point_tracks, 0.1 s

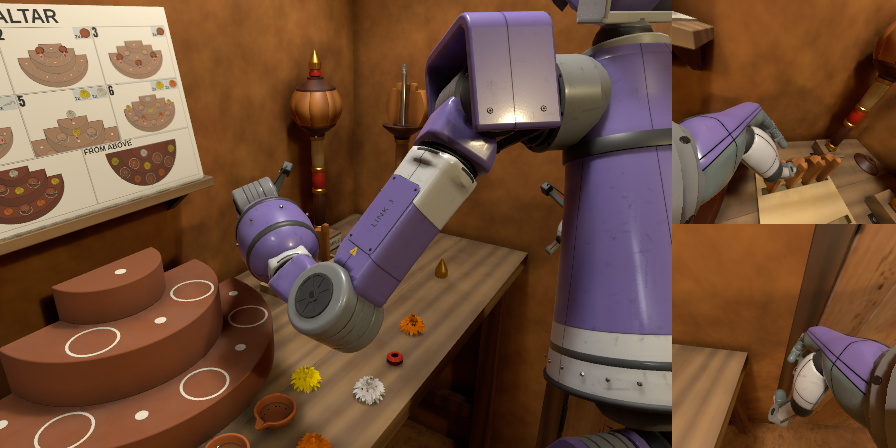R 518 59 1158, -25 74 63, 77 -25 59, 30, tips 16 16 107, 16 78 108, 6 43 74, -10 40 66. L -119 -2 1050, 47 36 81, 81 20 -56, 15, tips 15 -26 124, 15 -67 126, 6 -43 74, -10 -40 66. Base. Camera 562, -2 -93 -37
0: (584.8, 209.5, 1.083)
1: (550.5, 251.2, 1.143)
2: (561.3, 245.2, 1.173)
3: (0.016, 0.016, 0.107)
4: (0.016, 0.078, 0.108)
5: (0.006, 0.043, 0.074)
6: (-0.010, 0.040, 0.066)
10: (243.9, 199.8, 0.953)
11: (284.9, 223.8, 1.041)
12: (272.9, 220.6, 1.060)
13: (0.015, -0.026, 0.124)
14: (0.015, -0.067, 0.126)
15: (0.006, -0.043, 0.074)
16: (-0.010, -0.040, 0.066)
base: (0.000, 0.000, 0.000)

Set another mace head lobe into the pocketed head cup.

10: (243.9, 214.8, 0.968)
11: (284.0, 237.3, 1.055)
12: (271.9, 233.8, 1.074)
13: (0.014, -0.026, 0.124)
14: (0.015, -0.068, 0.126)
